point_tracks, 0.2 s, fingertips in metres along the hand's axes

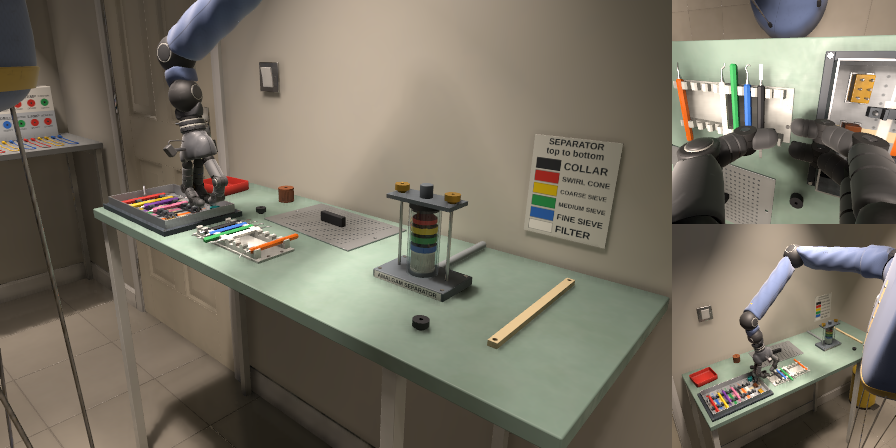R -304 -46 1242, 19 97 13, -70 4 72, 13, tips 0 -18 159, 15 17 160, -15 17 160. Base. Camera 1267, 0 -95 -32
0: (198.2, 154.8, 1.227)
1: (212.8, 203.5, 1.231)
2: (205.8, 204.4, 1.254)
3 thumb: (0.000, -0.018, 0.159)
4 index: (0.015, 0.017, 0.160)
5 middle: (-0.015, 0.017, 0.160)
base: (0.000, 0.000, 0.000)

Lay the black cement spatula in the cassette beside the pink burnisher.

0: (206.8, 161.9, 1.208)
1: (222.5, 211.0, 1.208)
2: (215.3, 212.2, 1.232)
